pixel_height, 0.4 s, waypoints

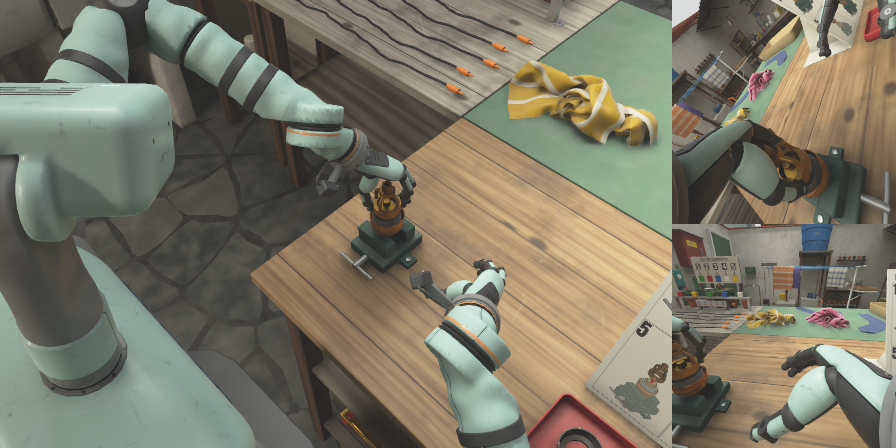R 126 709 461, -34 71 61, 88 0 48, 72, tips 12 -3 104, 18 81 105, 4 81 105. L 35 726 627, 1 100 0, -99 1 -16, 38, tips 13 -15 104, 18 -66 105, 3 -64 106. Base. Camera 839, -5 78 63, 100 6 0

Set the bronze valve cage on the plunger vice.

R456280130500500500501t500499500i500500500m500500500 L385202114500493500504t500501500i500497500m500497500 B500500500
